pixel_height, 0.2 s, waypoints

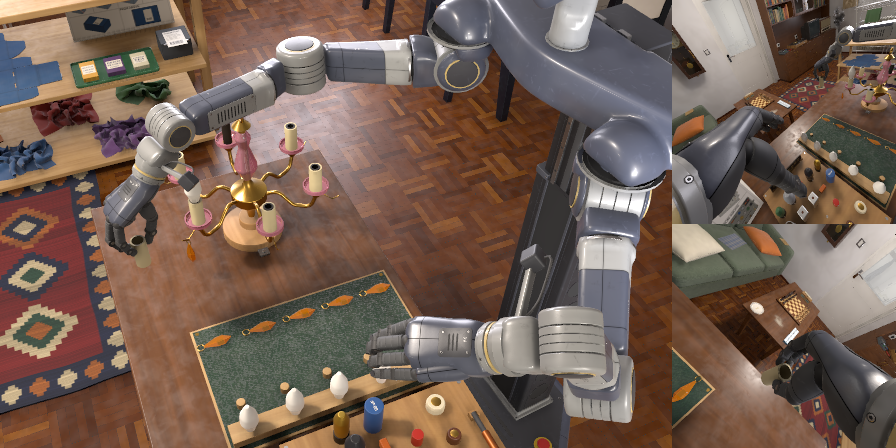R -365 978 902, 0 100 0, -79 0 -62, 20, tips 15 28 124, 24 63 125, 6 64 125, -10 43 56, -22 42 51. L 112 786 538, -13 91 40, 98 16 -6, 96, tips 15 12 123, 21 -106 124, 4 -106 125, -13 -107 122, -28 -104 102. Base. Camera 1217, 0 72 70, 100 0 0

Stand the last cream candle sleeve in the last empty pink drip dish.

R129217260500501500485t502511497i499496498m500495498r500500500l501498501 L419348432 B500499500
